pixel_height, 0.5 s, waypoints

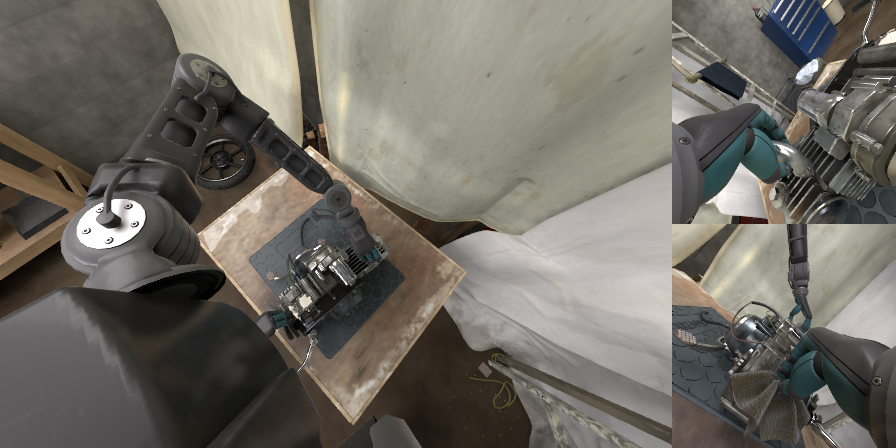R -167 768 -7, 52 82 25, 59 -55 59, 0, tips 12 36 125, 21 50 125, 3 51 127, -12 47 122. L 88 695 185, 30 95 -2, -40 15 91, 21, tips 10 -31 123, 20 -65 125, 3 -69 125, -14 -84 121. Base. Camera 889, 0 93 37, 100 0 0

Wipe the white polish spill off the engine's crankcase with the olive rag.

R285317114499500500500t509543476i496473485m502484491r500500500 L362250195497497500485t520463482i499525490m501514495r500507500 B500500500
